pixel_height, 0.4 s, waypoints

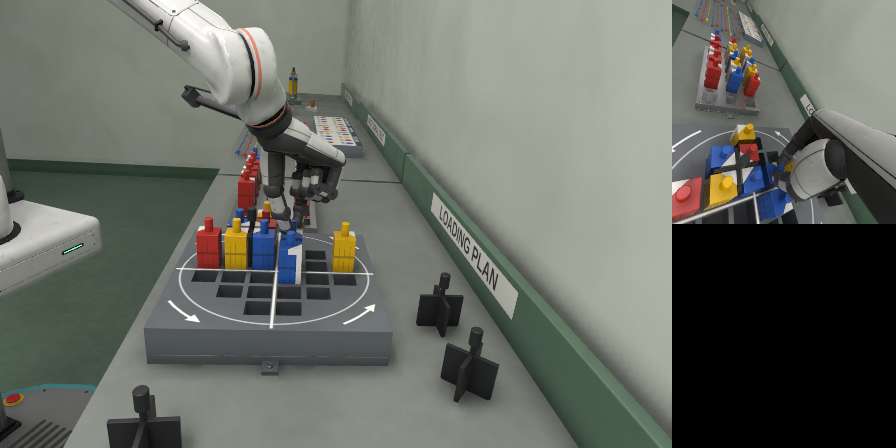R -51 296 741, 2 100 4, 58 -5 81, 1, tips 22 50 176, 23 79 178, 10 64 89, -15 61 79, -31 60 72. Camera 443, 3 37 93, 100 -7 0

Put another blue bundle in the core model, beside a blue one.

R292214155500500500505t500496500i499503500m500500500r500500499l501499501
